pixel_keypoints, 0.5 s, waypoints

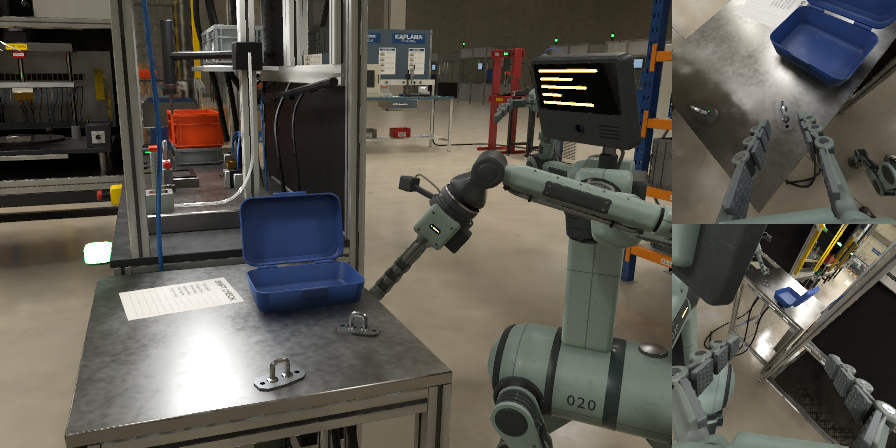R 451 -239 1470, -69 58 -42, -70 -43 57, 116. L 82 94 954, -57 71 41, 36 -23 90, 42. Camera 420, 0 -97 -25

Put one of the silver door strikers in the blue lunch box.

R705320500 L577536519538602517527621519
